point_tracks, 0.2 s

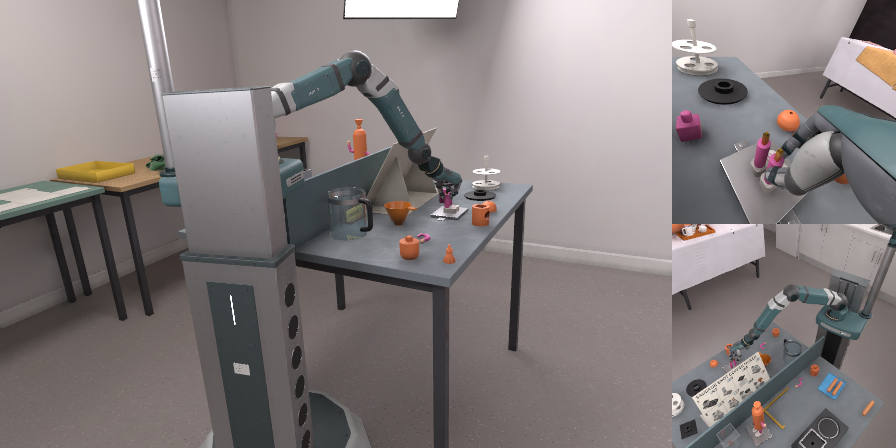R 397 -99 1714, 6 72 69, 100 -5 -4, 4, tips 17 33 124, 16 60 126, 7 45 62. Base. Camera 536, -7 -95 -31
0: (450.1, 168.2, 1.631)
1: (443.1, 195.2, 1.714)
2: (450.1, 194.9, 1.713)
3: (0.017, 0.033, 0.124)
4: (0.016, 0.060, 0.126)
5: (0.007, 0.045, 0.062)
base: (0.000, 0.000, 0.000)

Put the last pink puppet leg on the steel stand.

0: (450.1, 168.3, 1.631)
1: (443.2, 195.4, 1.715)
2: (450.0, 195.0, 1.714)
3: (0.016, 0.032, 0.124)
base: (0.000, 0.000, 0.001)
